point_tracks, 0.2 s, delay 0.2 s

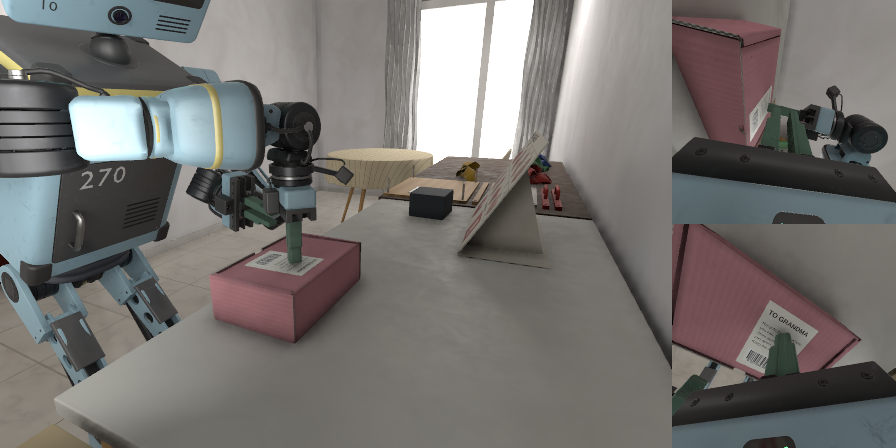R -69 51 628, 0 95 30, 33 28 -90, 0. L -127 -14 720, 76 34 -55, 12 -91 -40, 11. Base. Camera 331, 0 -96 -30
0: (291.2, 182.7, 0.593)
1: (292.1, 251.7, 0.637)
2: (294.9, 256.0, 0.619)
10: (230.2, 196.6, 0.786)
11: (268.6, 208.1, 0.714)
12: (267.9, 223.1, 0.726)
base: (0.000, 0.000, 0.000)

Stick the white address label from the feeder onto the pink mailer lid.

0: (282.8, 188.3, 0.608)
1: (284.2, 255.3, 0.653)
2: (286.7, 259.5, 0.635)
10: (239.6, 187.3, 0.810)
11: (292.1, 171.8, 0.767)
12: (291.5, 214.2, 0.795)
